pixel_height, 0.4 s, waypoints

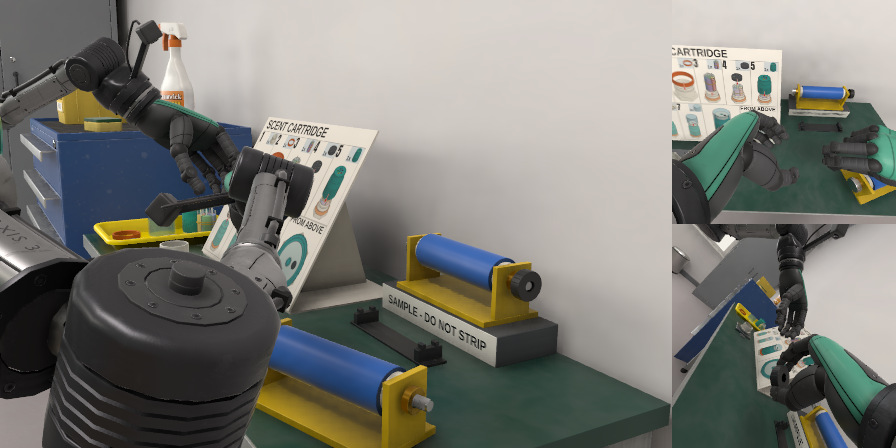R -102 190 828, 0 80 61, -28 -58 76, 30, tips 16 24 125, 24 68 125, 7 69 125, -10 43 56, -22 42 51. L -157 137 916, 39 80 -45, -69 -7 -72, 45, tips 15 -17 124, 21 -77 126, 4 -77 125, -12 -77 122, -27 -79 109. Base. Camera 342, 0 20 98, 100 0 0

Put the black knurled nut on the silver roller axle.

R329266148516515543486t503530490i498486496m499486494r500500500l501499500 L232273113468496479501t500500500i500500500m500500500r500500500l500500500 B500500500
